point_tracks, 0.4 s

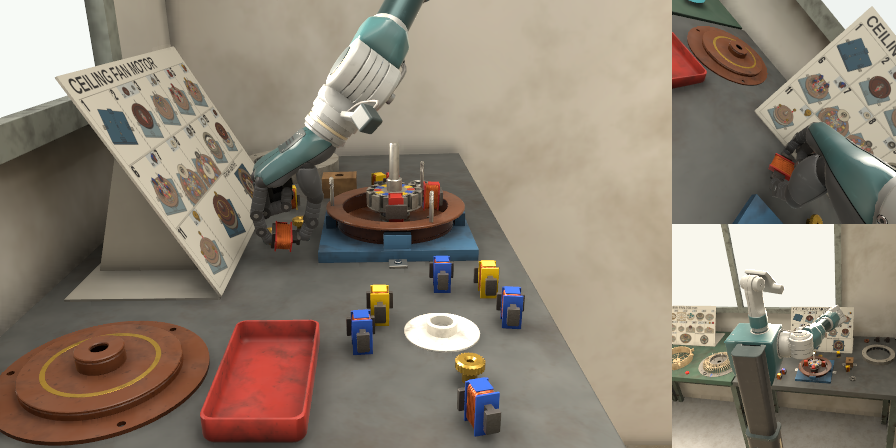R -66 12 819, 0 92 40, -98 8 -17, 19, tips 15 23 124, 15 71 125, 7 43 66, -10 41 58, -21 41 53. Base. Camera 332, -4 -94 -34
0: (281.8, 143.4, 0.771)
1: (299.8, 230.6, 0.822)
2: (270.4, 233.0, 0.816)
3: (0.015, 0.023, 0.124)
4: (0.015, 0.071, 0.125)
5: (0.007, 0.043, 0.066)
6: (-0.010, 0.041, 0.058)
7: (-0.021, 0.041, 0.053)
base: (0.000, 0.000, 0.000)

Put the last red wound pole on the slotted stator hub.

0: (291.6, 167.0, 0.708)
1: (306.1, 236.7, 0.796)
2: (287.3, 239.7, 0.793)
3: (0.017, 0.044, 0.118)
4: (0.018, 0.050, 0.119)
5: (0.007, 0.044, 0.063)
6: (-0.010, 0.041, 0.057)
7: (-0.021, 0.042, 0.051)
